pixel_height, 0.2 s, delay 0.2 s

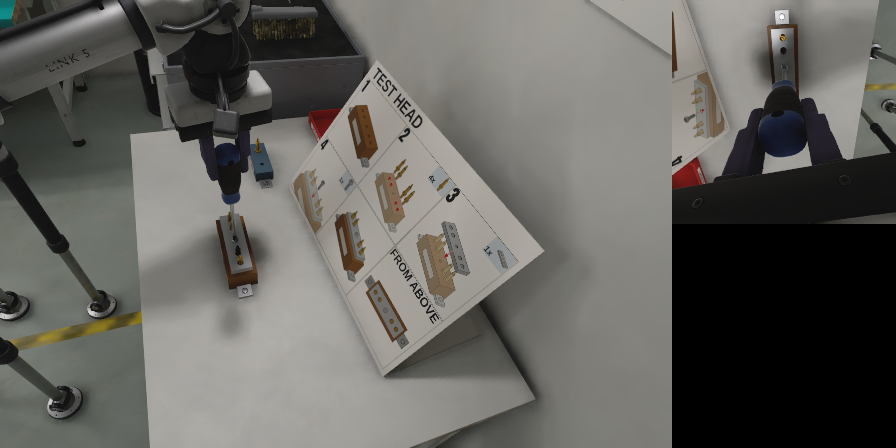R -97 396 413, 1 100 0, -88 1 -48, 31. Camera 617, 10 77 63, 99 -13 0

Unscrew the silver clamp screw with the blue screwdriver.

R227165218499397500491
